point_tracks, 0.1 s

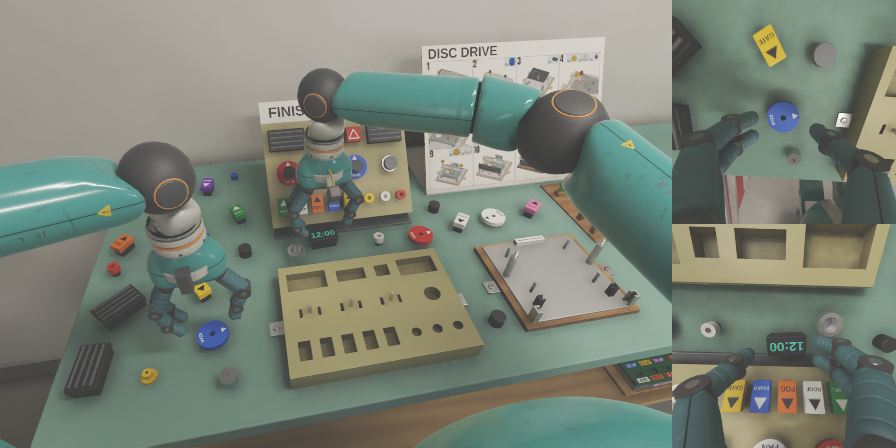R -20 -3 696, -1 75 66, -96 17 -21, 64, tips 0 -41 145, 12 40 147, -12 40 147. L -180 128 545, -1 74 67, 97 -14 17, 56, tips 0 37 146, 12 -36 147, -12 -36 147. Base. Camera 1319, 1 -74 -67
0: (323.3, 164.6, 0.617)
1: (346.5, 217.5, 0.705)
2: (300.8, 225.6, 0.688)
3: (0.000, -0.041, 0.145)
4: (0.012, 0.040, 0.147)
5: (-0.012, 0.040, 0.147)
10: (185.0, 255.9, 0.465)
11: (233.7, 309.8, 0.552)
12: (177.7, 319.6, 0.539)
13: (0.000, 0.037, 0.146)
14: (0.012, -0.036, 0.147)
15: (-0.012, -0.036, 0.147)
base: (0.000, 0.000, 0.000)

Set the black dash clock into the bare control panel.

0: (321.3, 169.1, 0.625)
1: (344.5, 220.8, 0.714)
2: (299.0, 228.8, 0.696)
4: (0.012, 0.041, 0.146)
5: (-0.012, 0.041, 0.146)
10: (185.1, 255.7, 0.465)
11: (234.1, 309.6, 0.552)
12: (177.6, 319.5, 0.539)
